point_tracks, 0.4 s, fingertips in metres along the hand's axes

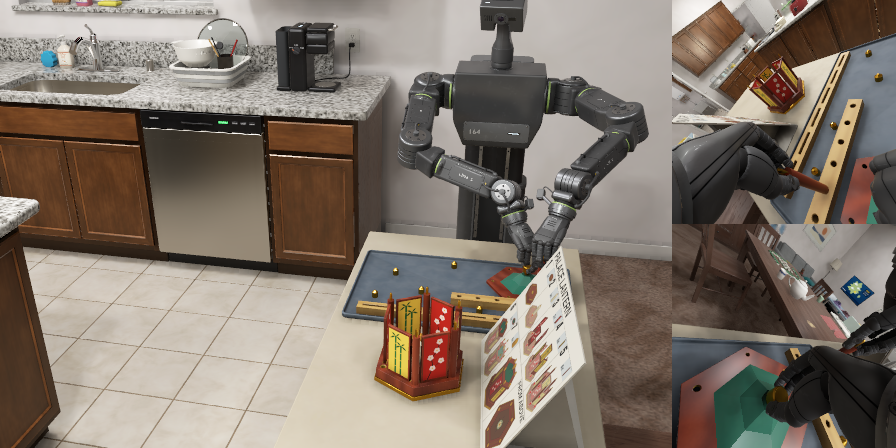R 500 111 1872, 2 90 43, 44 38 -81, 16, tips 14 23 105, 18 53 106, 4 51 106, -8 34 56, -18 33 50. L 492 91 1731, 2 90 43, 69 -32 65, 9, tips 12 -26 105, 15 -48 106, 2 -47 104, -8 -34 56, -18 -33 50. Base. Camera 979, -2 -90 -43
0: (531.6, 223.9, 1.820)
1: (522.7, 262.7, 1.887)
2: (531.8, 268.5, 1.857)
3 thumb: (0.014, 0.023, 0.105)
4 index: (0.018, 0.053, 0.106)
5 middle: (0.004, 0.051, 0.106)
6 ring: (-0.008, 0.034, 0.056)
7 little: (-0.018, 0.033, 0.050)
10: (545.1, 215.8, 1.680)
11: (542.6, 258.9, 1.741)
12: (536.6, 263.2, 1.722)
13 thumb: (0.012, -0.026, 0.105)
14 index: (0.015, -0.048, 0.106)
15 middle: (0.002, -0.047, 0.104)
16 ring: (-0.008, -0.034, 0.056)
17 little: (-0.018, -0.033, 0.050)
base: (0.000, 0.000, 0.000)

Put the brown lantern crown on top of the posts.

0: (530.8, 216.6, 1.813)
1: (523.7, 257.0, 1.873)
2: (529.0, 260.4, 1.856)
3 thumb: (0.015, 0.041, 0.099)
4 index: (0.018, 0.044, 0.104)
5 middle: (0.004, 0.043, 0.102)
6 ring: (-0.008, 0.034, 0.055)
7 little: (-0.017, 0.033, 0.050)
10: (546.0, 208.9, 1.674)
11: (542.6, 253.1, 1.732)
12: (538.4, 256.0, 1.719)
13 thumb: (0.013, -0.036, 0.103)
14 index: (0.016, -0.045, 0.106)
15 middle: (0.003, -0.042, 0.102)
